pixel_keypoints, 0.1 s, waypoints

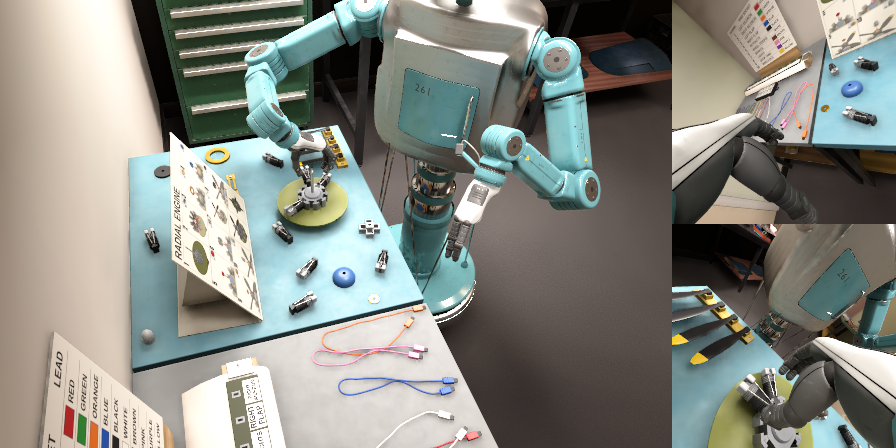R -63 -145 1333, 1 67 74, 94 -25 21, 53, tips 15 13 124, 21 80 125, 4 82 125. L 276 28 1125, -2 69 72, 48 -63 61, 96, tips 15 12 123, 21 -106 124, 4 -106 125. Base. Camera 962, 2 -69 -72

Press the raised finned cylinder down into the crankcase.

R481367508473427505496419501t500501500m500500500 L634459500 B500500500
